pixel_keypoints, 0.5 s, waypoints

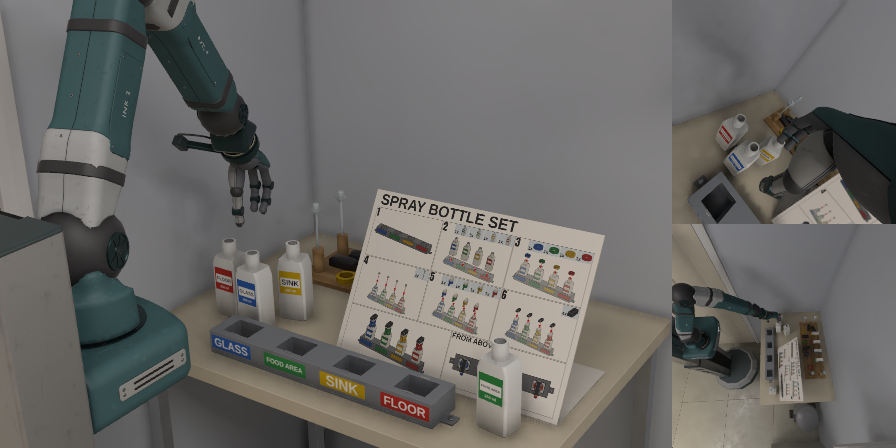R -149 -23 1775, -1 93 36, 38 -33 86, 54, tips 15 9 125, 24 78 126, 6 78 125. Base. Camera 889, -4 -93 -38

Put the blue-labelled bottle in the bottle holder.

R411425539407527543422508536t500509500i500497500m500498500 B500500500
